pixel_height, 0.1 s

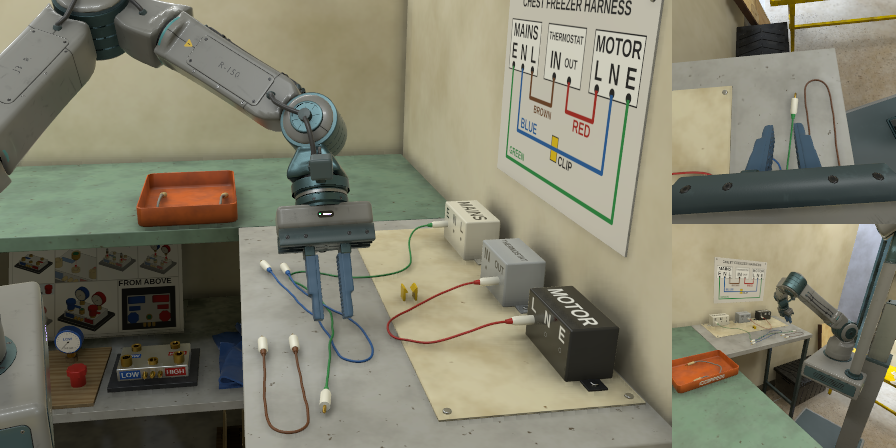R -4 356 731, 10 83 -54, -99 2 -16, 22. Camera 444, 0 33 95, 100 0 0

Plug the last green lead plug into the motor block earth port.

R325335069499516500500
